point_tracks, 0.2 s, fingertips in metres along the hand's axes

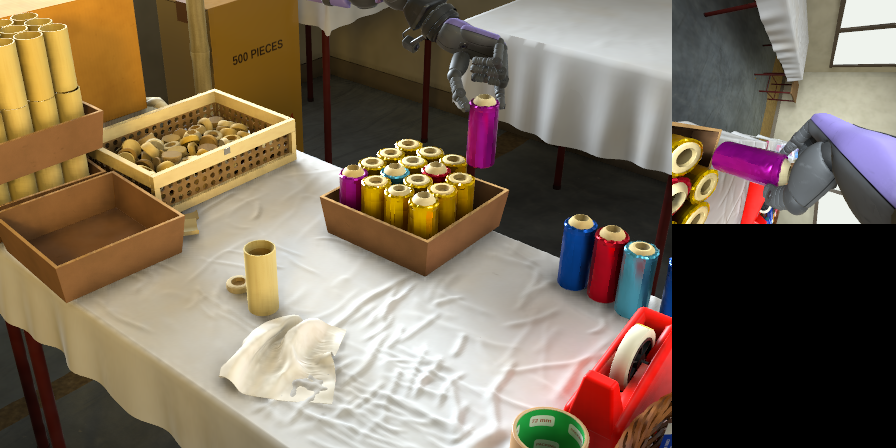R 237 -191 1345, 8 95 -31, 100 -6 7, 22, tips 15 14 122, 16 69 123, 7 33 76, -8 29 69, -17 31 61. Base. Camera 739, -2 -86 -50
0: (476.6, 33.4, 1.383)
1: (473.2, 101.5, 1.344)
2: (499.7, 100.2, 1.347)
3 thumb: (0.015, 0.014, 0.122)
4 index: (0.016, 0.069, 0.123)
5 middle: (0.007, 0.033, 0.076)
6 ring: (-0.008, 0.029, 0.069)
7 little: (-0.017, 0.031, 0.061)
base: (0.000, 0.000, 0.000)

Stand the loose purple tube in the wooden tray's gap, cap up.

0: (475.9, 37.1, 1.385)
1: (477.1, 105.1, 1.347)
2: (494.1, 104.3, 1.349)
3 thumb: (0.015, 0.018, 0.121)
4 index: (0.016, 0.061, 0.122)
6 ring: (-0.009, 0.029, 0.068)
7 little: (-0.017, 0.031, 0.063)
